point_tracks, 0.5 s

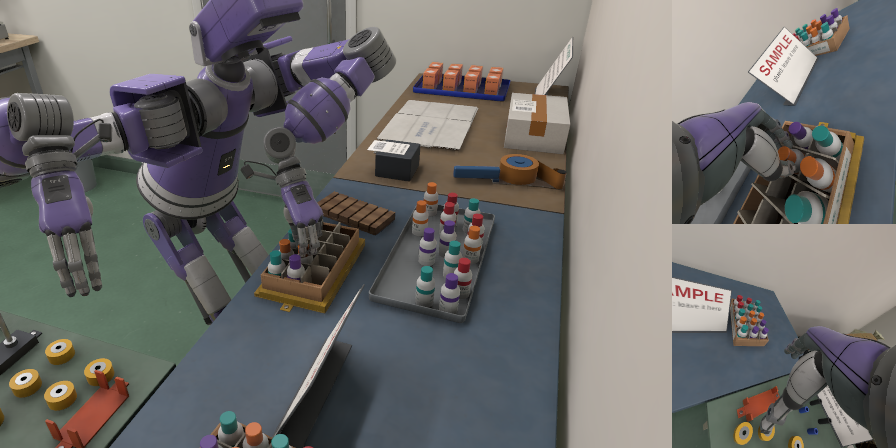R -370 57 800, 2 85 53, 40 48 -78, 96, tips 15 -12 123, 21 106 124, 4 106 125, -13 107 122. L -71 50 1144, 5 85 53, -48 -44 76, 19, tips 15 -28 124, 24 -61 126, 6 -63 125, -10 -43 56. Base. Camera 741, -2 -85 -53
0: (66.2, 190.7, 0.737)
1: (87.2, 241.6, 0.845)
2: (90.5, 283.0, 0.755)
3: (0.015, -0.012, 0.123)
4: (0.021, 0.106, 0.124)
5: (0.004, 0.106, 0.125)
6: (-0.013, 0.107, 0.122)
10: (296.9, 197.7, 1.081)
11: (298.1, 242.1, 1.159)
12: (306.0, 250.8, 1.130)
13: (0.015, -0.028, 0.124)
14: (0.024, -0.061, 0.126)
15: (0.006, -0.063, 0.125)
16: (-0.010, -0.043, 0.056)
base: (0.000, 0.000, 0.000)

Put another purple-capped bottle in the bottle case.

10: (314.2, 179.7, 1.068)
11: (312.4, 224.1, 1.153)
12: (324.7, 236.2, 1.110)
13: (0.015, -0.021, 0.124)
14: (0.024, -0.073, 0.126)
15: (0.006, -0.072, 0.125)
16: (-0.010, -0.041, 0.062)
